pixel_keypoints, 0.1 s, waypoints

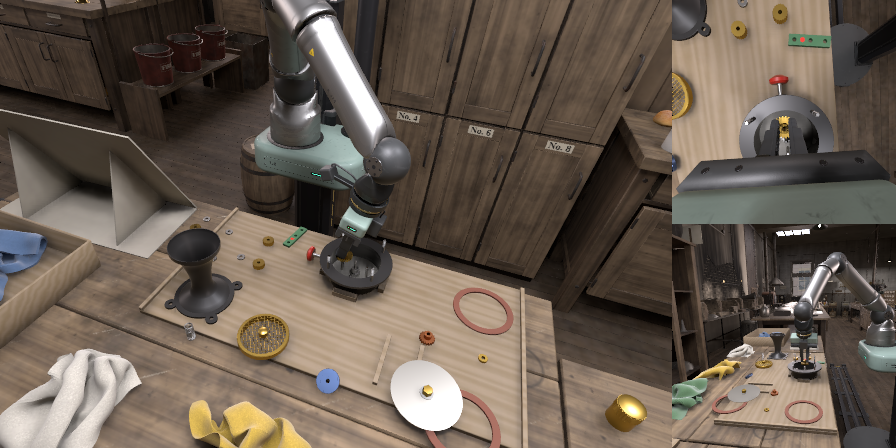R 16 50 798, -30 68 67, 37 -56 74, 12. Camera 610, 6 -78 -62

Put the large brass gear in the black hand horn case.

R527476505504543511508533499
